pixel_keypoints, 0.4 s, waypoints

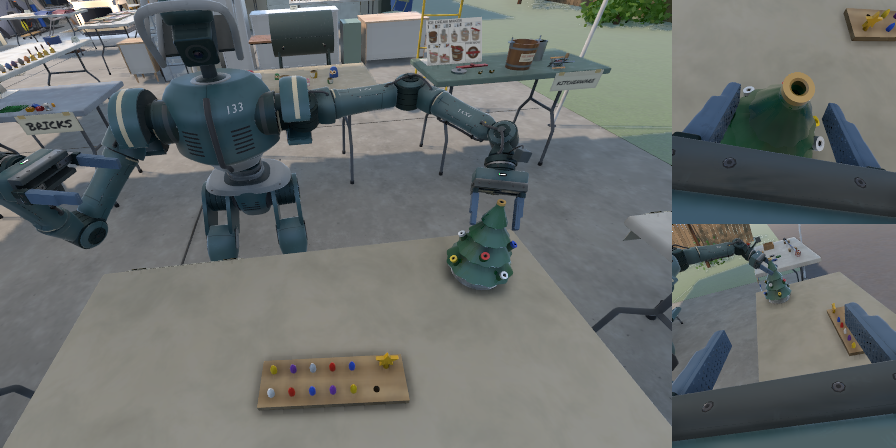R -436 -80 559, 100 8 5, -1 63 -77, 110. L 364 -4 713, -17 98 -13, -97 -14 21, 80. Base. Camera 659, -4 -75 -66

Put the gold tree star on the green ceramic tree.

R189423501 L665390495637459495685468494 B500500500
